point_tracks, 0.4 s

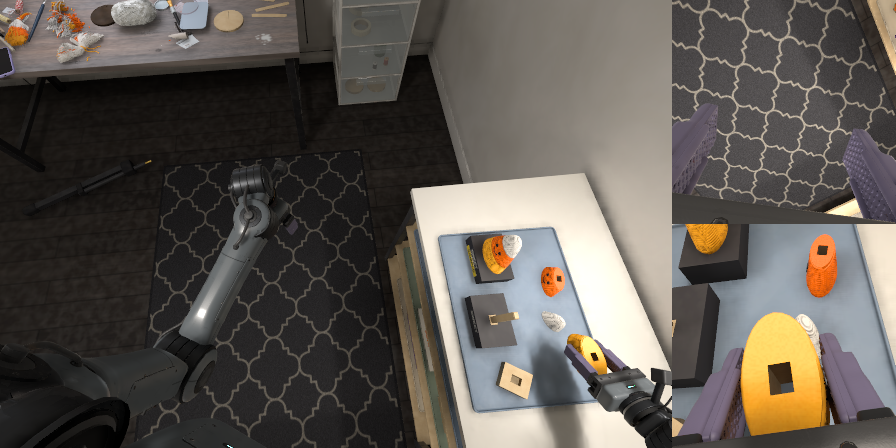R 563 286 726, -12 -48 87, 99 -15 5, 52. L -155 -16 845, 7 31 95, 82 52 -23, 94. Base. Camera 901, 0 -36 -93
0: (631.8, 399.7, 0.621)
1: (567.9, 351.7, 0.724)
2: (597.8, 346.4, 0.728)
10: (263.4, 199.7, 0.731)
11: (293.3, 228.4, 0.831)
12: (259.8, 206.1, 0.858)
base: (0.000, 0.000, 0.000)

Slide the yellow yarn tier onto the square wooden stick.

0: (625.0, 391.6, 0.564)
1: (561.1, 338.9, 0.667)
2: (589.9, 335.8, 0.669)
10: (263.5, 199.7, 0.731)
11: (293.3, 228.5, 0.831)
12: (259.7, 206.1, 0.858)
